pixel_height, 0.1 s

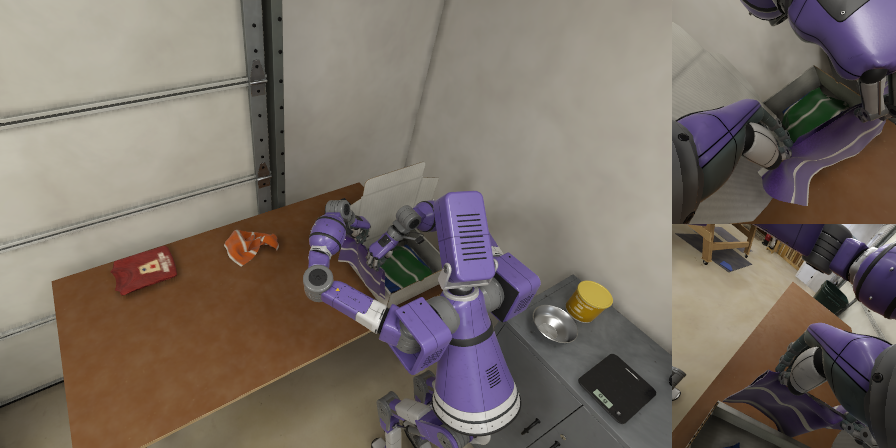R 247 1141 943, 0 100 0, -86 0 -50, 0, tips 13 46 121, 22 56 124, 4 57 125, -13 53 122. L 177 1142 1069, 0 100 0, -87 -1 -50, 0, tips 16 -45 122, 23 -57 125, 2 -54 124, -13 -50 122. Base. Camera 1390, 5 70 71, 100 -8 0

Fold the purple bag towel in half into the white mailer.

R382263246500500500500t507528485i498479490m500490495r500500500 L362238246500500500500t505470482i496523489m502510495r500500500
